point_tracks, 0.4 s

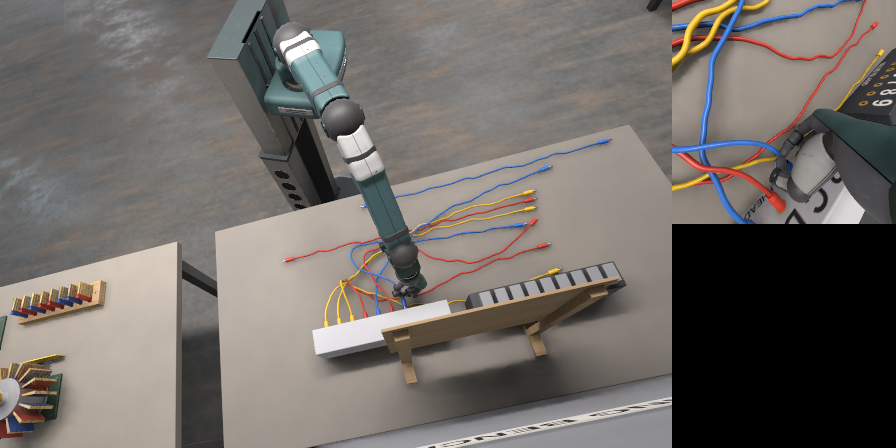R 199 220 1142, -33 73 60, 90 6 42, 0, tips 18 35 107, 19 51 108, 7 45 62. Base. Camera 2004, -18 -42 -89
0: (419.5, 270.3, 1.069)
1: (398.3, 296.4, 1.137)
2: (403.8, 296.2, 1.146)
3: (0.018, 0.035, 0.107)
4: (0.019, 0.051, 0.108)
5: (0.007, 0.045, 0.062)
base: (0.000, 0.000, 0.000)

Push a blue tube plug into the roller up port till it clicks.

0: (420.3, 272.7, 1.065)
1: (398.9, 298.7, 1.133)
2: (404.4, 298.5, 1.142)
3: (0.018, 0.044, 0.102)
4: (0.021, 0.044, 0.103)
5: (0.006, 0.045, 0.062)
